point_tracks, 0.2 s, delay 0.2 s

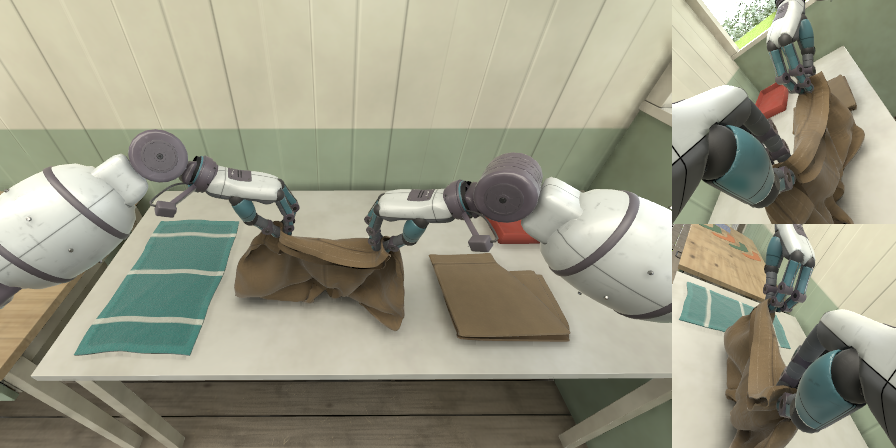R 96 43 623, -21 64 73, -85 -50 19, 0, tips 17 54 151, 26 70 154, 5 71 155. L -120 12 643, 24 67 70, -93 36 -1, 0, tips 22 -54 151, 29 -74 155, 6 -70 153. Base. Head 0 42. Camera 729, 0 -74 -67
0: (405.3, 203.4, 0.535)
1: (387.0, 247.1, 0.622)
2: (378.3, 242.0, 0.625)
3: (0.017, 0.054, 0.151)
4: (0.026, 0.070, 0.154)
5: (0.005, 0.071, 0.155)
10: (252.1, 184.8, 0.559)
11: (272.6, 230.3, 0.643)
12: (281.6, 226.9, 0.643)
13: (0.022, -0.054, 0.151)
14: (0.029, -0.074, 0.155)
15: (0.006, -0.070, 0.153)
base: (0.000, 0.000, 0.000)
head: (-0.001, 0.732)

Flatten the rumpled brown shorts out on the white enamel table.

0: (423.6, 167.5, 0.523)
1: (398.6, 215.7, 0.610)
2: (389.8, 210.4, 0.612)
3: (0.025, 0.082, 0.138)
4: (0.029, 0.046, 0.144)
5: (0.006, 0.059, 0.149)
10: (253.7, 157.8, 0.539)
11: (277.9, 207.0, 0.623)
12: (286.9, 202.8, 0.623)
13: (0.025, -0.082, 0.137)
14: (0.029, -0.048, 0.144)
15: (0.006, -0.063, 0.150)
